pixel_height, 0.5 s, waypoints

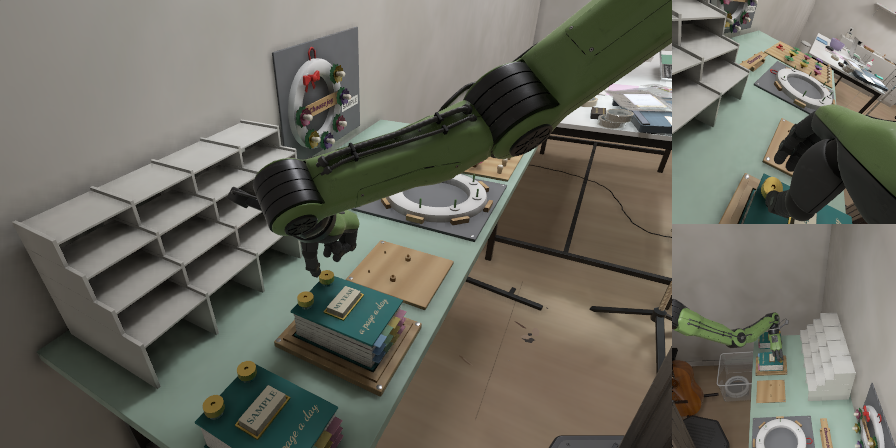R -39 410 545, -10 99 14, 54 -6 84, 31, tips 15 24 124, 24 70 125, 6 71 125, -10 40 66. Base. Camera 518, -3 53 85, 100 5 0

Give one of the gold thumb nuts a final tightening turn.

R301243149497421494502t500498500i499500500m500500500r500500500 B500500500
